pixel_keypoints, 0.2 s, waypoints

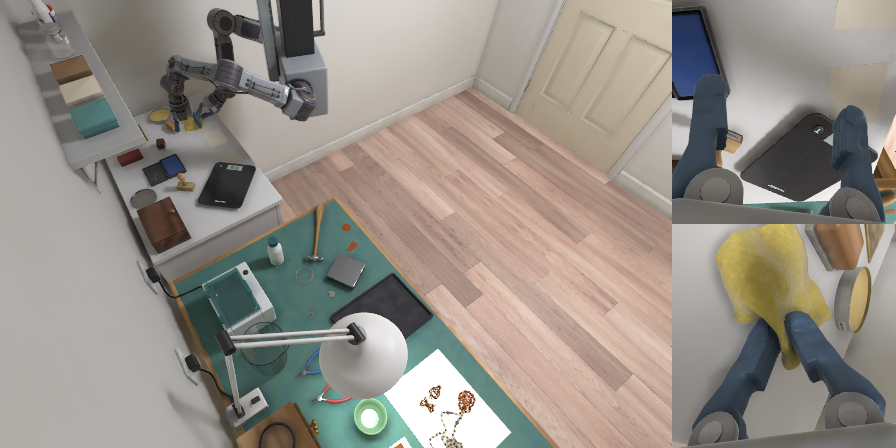R -598 -476 1708, -78 55 31, -55 -34 -76, 2. L -567 -376 1494, 1 59 81, 97 -21 14, 70. Base. Camera 1182, -1 -59 -81

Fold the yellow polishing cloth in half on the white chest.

R387315509370343510364336504 L342314500 B500500500
